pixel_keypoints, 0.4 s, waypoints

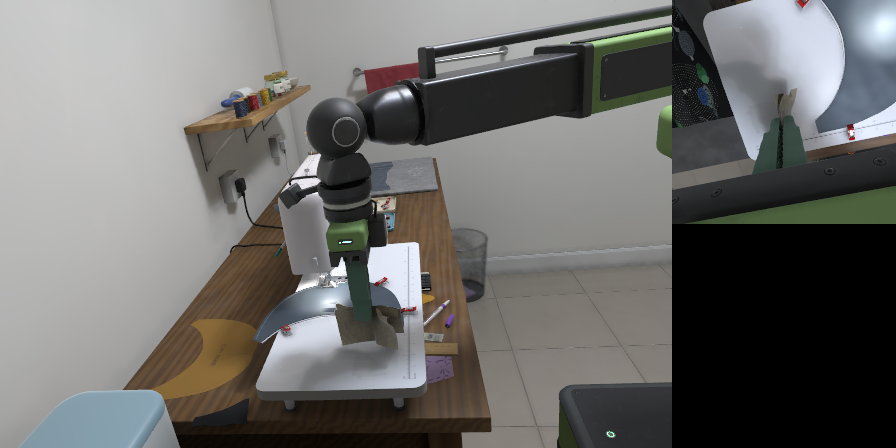R 38 120 676, 15 92 36, 14 -38 92, 3. Camera 1253, -15 -92 -35

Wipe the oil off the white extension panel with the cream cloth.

R540480581549596575550583579
